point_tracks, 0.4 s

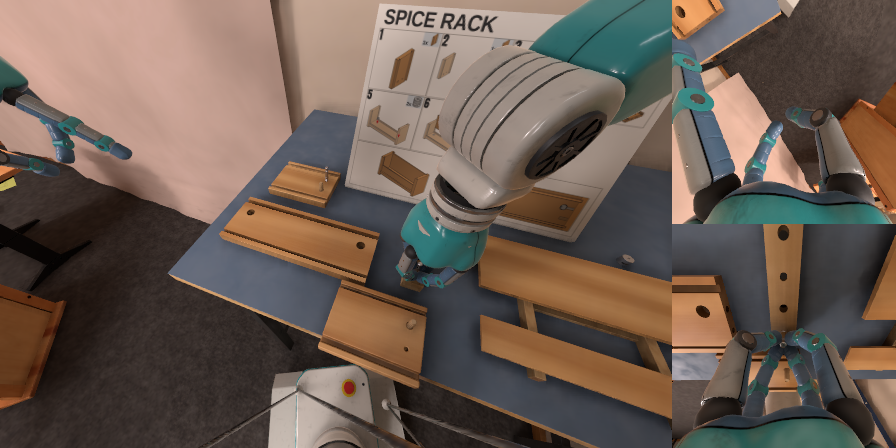R 116 66 313, 0 63 78, 42 71 -57, 5, tips 0 -13 123, 11 0 123, 0 6 124, -8 0 124. L -355 -80 283, 0 61 79, -1 79 -61, 10, tips 0 12 124, 96 0 109, 0 -11 123, -93 0 111. Base. Head -5 52. Camera 331, 0 -62 -79
0: (453.2, 213.3, 0.220)
1: (412.4, 262.5, 0.321)
2: (423.8, 277.5, 0.306)
3: (0.000, -0.013, 0.123)
4: (0.011, 0.000, 0.123)
5: (0.000, 0.006, 0.124)
6: (-0.008, 0.000, 0.124)
10: (-89.4, 39.7, 0.188)
11: (43.8, 167.0, 0.273)
12: (62.2, 152.4, 0.292)
13: (0.000, 0.012, 0.124)
14: (0.096, 0.000, 0.109)
15: (0.000, -0.011, 0.123)
16: (-0.093, 0.000, 0.111)
base: (0.000, 0.000, 0.000)
head: (-0.089, 0.907)

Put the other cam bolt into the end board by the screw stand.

0: (453.5, 208.7, 0.223)
1: (409.8, 254.7, 0.328)
2: (427.8, 278.0, 0.306)
3: (0.000, -0.019, 0.122)
4: (0.016, 0.000, 0.122)
5: (0.000, 0.016, 0.123)
6: (-0.016, 0.000, 0.123)
10: (-89.1, 39.8, 0.188)
11: (43.7, 167.2, 0.273)
12: (62.5, 152.2, 0.292)
16: (-0.096, 0.000, 0.108)
head: (-0.091, 0.908)
